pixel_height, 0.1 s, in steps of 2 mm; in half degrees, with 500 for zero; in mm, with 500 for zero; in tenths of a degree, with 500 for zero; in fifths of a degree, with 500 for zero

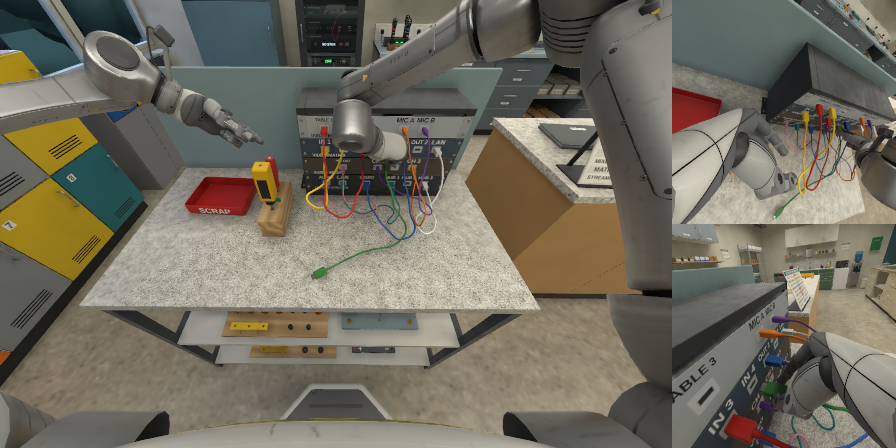R 141 355 581, 1 78 63, 100 0 -1, 8, tips 15 31 135, 18 62 136, 7 49 68, -11 47 60. L -184 245 477, 85 42 -32, -1 -59 -81, 16, tips 15 -28 134, 16 -74 135, 7 -47 81, -11 -43 71. Base. Head 0 48. Camera 1412, 0 75 67, 100 0 0

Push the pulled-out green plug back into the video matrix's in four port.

R383154529499501501493t501519495i502484494m500500500r500500500 L253137583500500500499t500500501i500500500m500500500r500500499 E500499
